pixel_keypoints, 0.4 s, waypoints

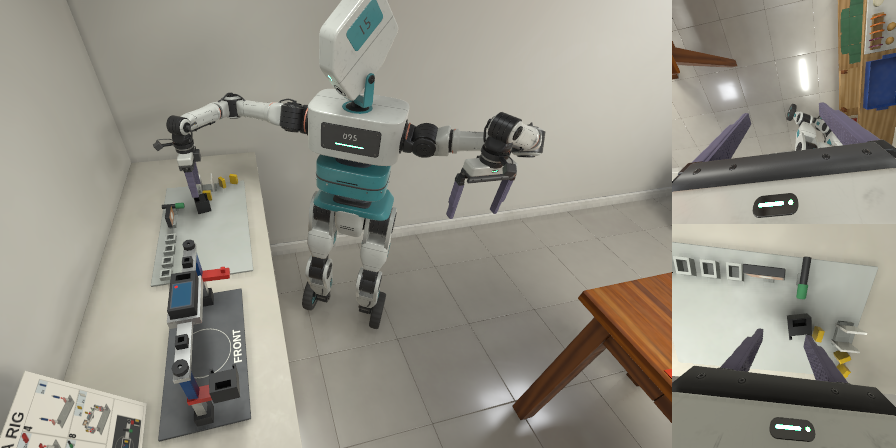R -543 -141 1381, -4 75 66, -20 -66 73, 77. L 394 -38 1025, -4 74 67, -98 11 -18, 128. Base. Camera 989, 4 -74 -67

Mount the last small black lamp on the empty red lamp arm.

R354409540363456540358437534 L648427500
